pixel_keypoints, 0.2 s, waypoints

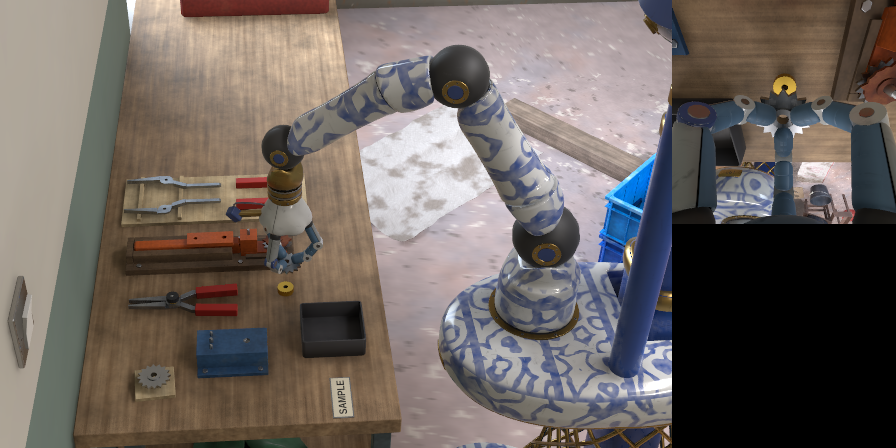R -89 69 1997, -1 79 62, 44 -55 71, 16, tips 0 -17 132, 13 8 132, -14 7 132. Base. Camera 1375, 1 -78 -62

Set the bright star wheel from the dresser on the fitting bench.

R447491507446573510452563504t500506497i492495495m508495495 B500500500
